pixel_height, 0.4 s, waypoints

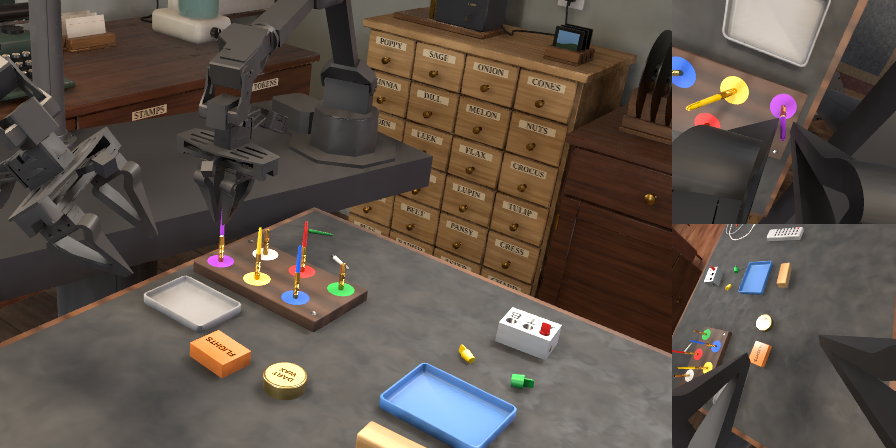R -163 396 747, 64 77 1, -17 15 -97, 66. L -109 505 1077, 0 100 0, -84 0 54, 13. Camera 597, 4 42 90, 100 -10 0

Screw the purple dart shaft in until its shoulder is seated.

R131247201500500499500 L222214091500515500487
